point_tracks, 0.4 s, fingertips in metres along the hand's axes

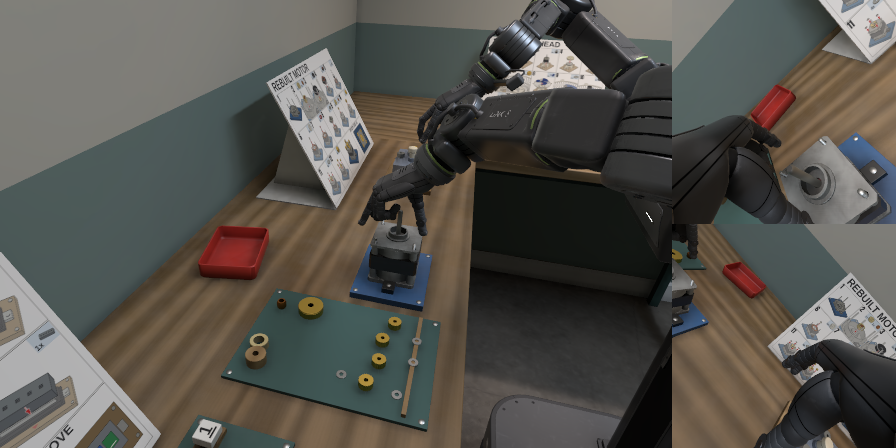R 224 -172 901, -2 86 51, -99 -7 8, 81, tips 13 -11 103, 20 88 105, 6 90 105, -8 34 56, -18 33 50. L 90 2 720, -3 86 51, 96 16 -22, 60, tips 13 10 103, 13 -89 104, 5 -36 63, -8 -34 56, -18 -33 50. Base. Camera 482, 2 -86 -51
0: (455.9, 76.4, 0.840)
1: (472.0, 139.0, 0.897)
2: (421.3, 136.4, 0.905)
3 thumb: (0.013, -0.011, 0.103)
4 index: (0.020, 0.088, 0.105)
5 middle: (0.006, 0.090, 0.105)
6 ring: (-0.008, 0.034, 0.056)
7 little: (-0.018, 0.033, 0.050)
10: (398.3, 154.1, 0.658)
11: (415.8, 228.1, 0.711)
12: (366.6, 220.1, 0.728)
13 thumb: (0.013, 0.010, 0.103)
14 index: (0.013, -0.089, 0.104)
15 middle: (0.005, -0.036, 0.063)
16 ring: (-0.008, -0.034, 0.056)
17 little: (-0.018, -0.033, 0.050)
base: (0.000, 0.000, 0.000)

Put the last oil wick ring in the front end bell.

0: (456.0, 76.3, 0.840)
1: (472.1, 138.9, 0.898)
2: (421.4, 136.3, 0.905)
4 index: (0.020, 0.089, 0.104)
7 little: (-0.018, 0.033, 0.049)
10: (379.1, 154.7, 0.627)
11: (390.8, 228.5, 0.688)
12: (358.6, 222.8, 0.700)
13 thumb: (0.013, -0.012, 0.105)
14 index: (0.013, -0.068, 0.105)
16 ring: (-0.008, -0.034, 0.055)
17 little: (-0.018, -0.033, 0.049)
